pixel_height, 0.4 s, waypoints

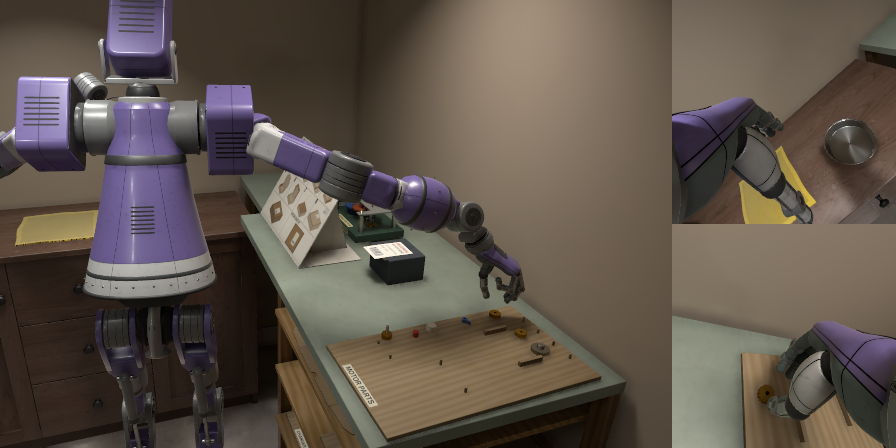R 411 653 1135, 0 100 0, 99 0 -17, 32, tips 15 23 124, 23 70 125, 6 70 125, -10 40 66. L -672 480 1652, 0 100 0, 18 0 -98, 96, tips 15 12 123, 21 -106 124, 4 -106 125, -13 -107 122. Base. Camera 725, 2 39 92, 100 -4 0

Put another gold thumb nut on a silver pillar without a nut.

R494311026500499500499t500500500i500500500r500500500 L111146245
